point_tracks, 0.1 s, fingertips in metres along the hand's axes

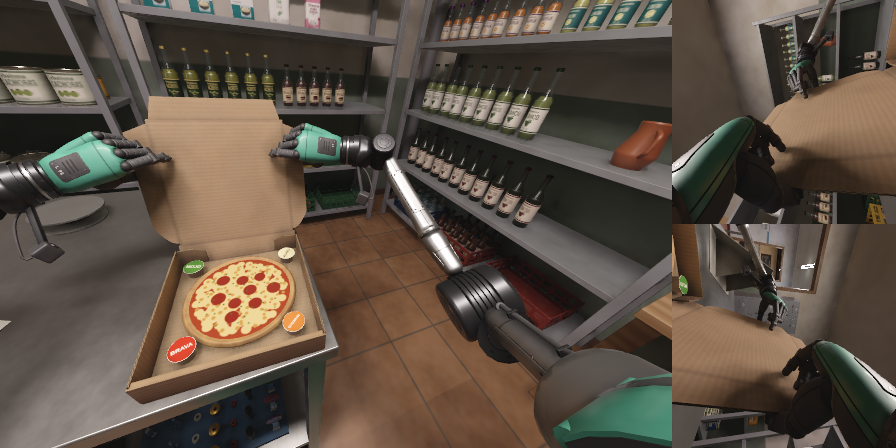R -119 -155 527, -77 -6 64, -64 -4 -77, 33, tips 15 13 124, 15 79 125, 7 43 74, -10 40 66, -22 39 59. L -365 -116 451, 18 -30 94, -87 39 29, 32, tips 15 -14 124, 15 -79 125, 6 -44 74, -10 -41 66, -21 -39 60. Base. Head -20 25. Camera 1256, 6 -81 -58
0: (321.5, 149.6, 0.450)
1: (293.1, 160.1, 0.547)
2: (274.8, 154.0, 0.506)
3 thumb: (0.015, 0.013, 0.124)
4 index: (0.015, 0.079, 0.125)
5 middle: (0.007, 0.043, 0.074)
6 ring: (-0.010, 0.040, 0.066)
7 little: (-0.022, 0.039, 0.059)
10: (78.7, 170.1, 0.338)
11: (145.3, 171.3, 0.458)
12: (161.8, 159.3, 0.443)
13 thumb: (0.015, -0.014, 0.124)
14 index: (0.015, -0.079, 0.125)
15 middle: (0.006, -0.044, 0.074)
16 ring: (-0.010, -0.041, 0.066)
17 little: (-0.021, -0.039, 0.060)
base: (0.000, 0.000, 0.000)
head: (-0.350, 0.439)

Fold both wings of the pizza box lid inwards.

0: (313.6, 149.2, 0.438)
1: (290.5, 161.8, 0.540)
2: (275.6, 159.6, 0.514)
3 thumb: (0.016, 0.022, 0.124)
4 index: (0.016, 0.071, 0.125)
5 middle: (0.006, 0.043, 0.073)
6 ring: (-0.010, 0.040, 0.065)
10: (85.3, 163.9, 0.334)
11: (145.9, 171.0, 0.455)
12: (165.1, 163.4, 0.448)
13 thumb: (0.016, -0.019, 0.124)
14 index: (0.016, -0.075, 0.126)
15 middle: (0.007, -0.044, 0.073)
